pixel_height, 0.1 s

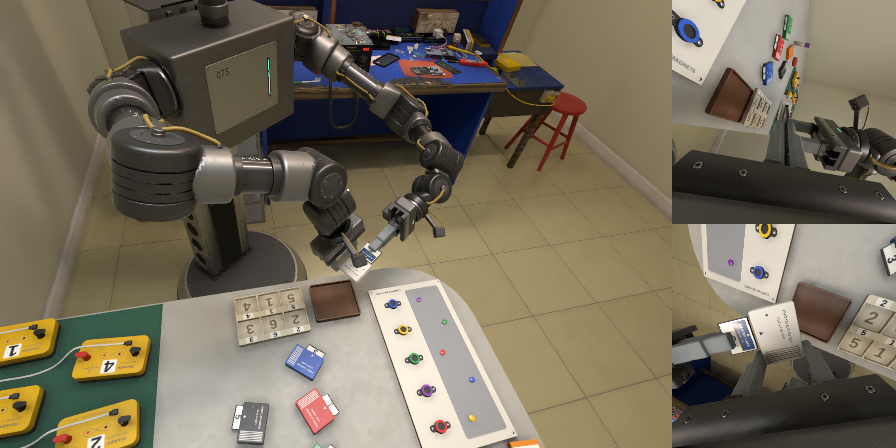R 79 660 505, 23 95 21, -67 31 -67, 49. L 149 644 525, -67 30 -68, -22 -95 -21, 2. Camera 801, 7 74 67, 100 -9 0

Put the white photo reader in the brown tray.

R343256141500500500488 L373247156500500500498
